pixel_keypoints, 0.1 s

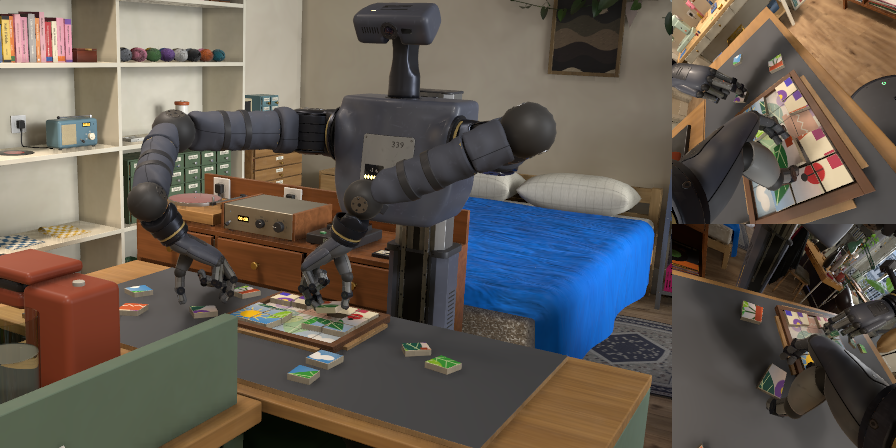R -260 141 1604, -3 97 22, 95 -4 31, 63, tips 15 8 124, 24 86 125, 6 86 125, -10 40 66, -21 39 59. L -8 150 1566, 13 98 13, 87 -5 -48, 41, tips 16 -20 124, 24 -76 125, 6 -76 125, -10 -43 56, -22 -42 51. Base. Camera 540, 3 -98 -22

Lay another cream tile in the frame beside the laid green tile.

R367519500348609501387606500t500502500i500499500m500500500l500500500 L486525500506616502484617498t501485497i499508498m500507498r500501500l500500500 B500500500
